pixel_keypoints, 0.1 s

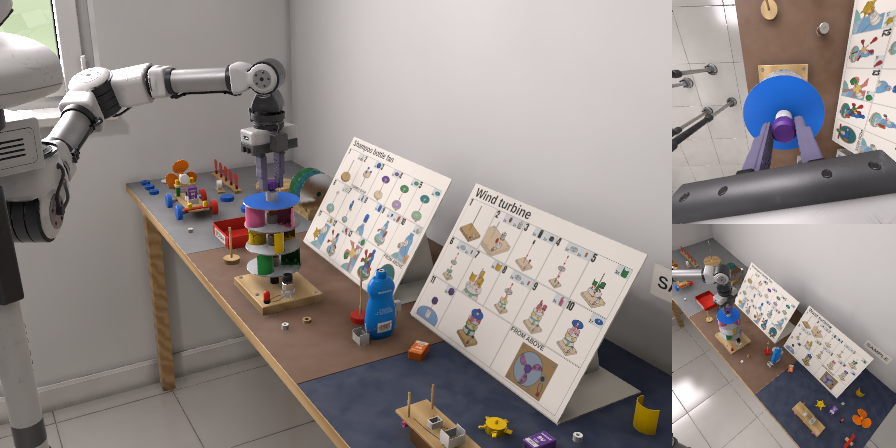R -137 -86 1496, 1 94 35, 77 -23 59, 29. Base. Camera 698, 0 -94 -35

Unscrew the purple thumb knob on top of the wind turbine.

R432355500429442499440434502 B500500500
